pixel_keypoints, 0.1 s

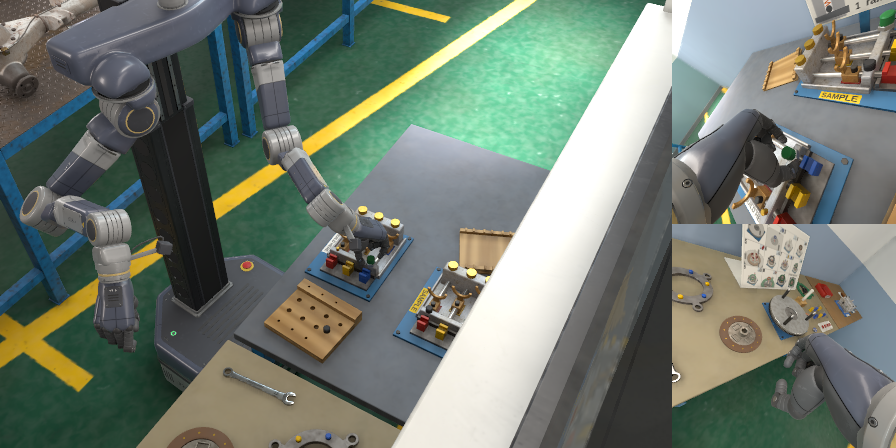R -406 231 1380, 2 70 71, 9 71 -70, 10, tips 18 29 106, 18 65 108, 6 43 74, -10 40 66, -21 39 59. L 89 85 1727, 2 70 71, -91 30 -28, 21, tips 15 -22 124, 15 -72 125, 7 -44 74, -10 -40 66, -22 -39 60. Base. Camera 1358, -2 -70 -71

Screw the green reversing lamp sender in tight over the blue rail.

R284614500300658502298681498t500500500i500500500m500500500r500500500l501500500 L534499499528554497539543501t500500500i500500500m500500500l500500500 B500500500
